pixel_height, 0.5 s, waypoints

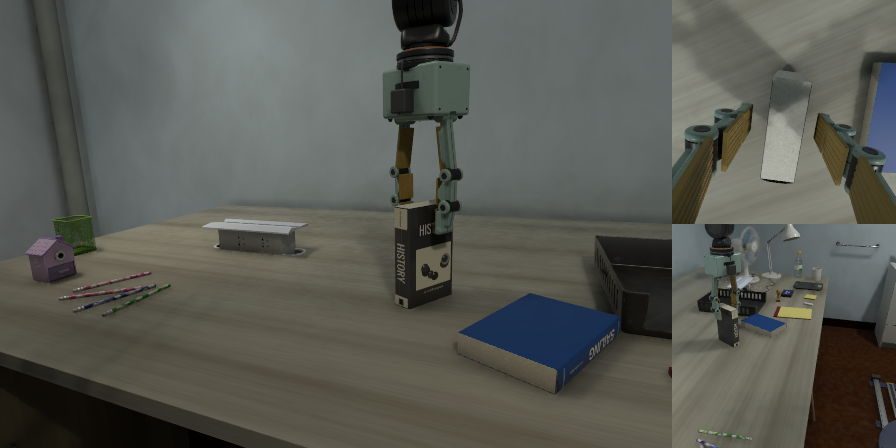R 145 141 714, 0 100 0, 58 0 -82, 76. Camera 292, -1 21 98, 100 4 0

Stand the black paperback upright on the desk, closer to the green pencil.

R423214152500500500446
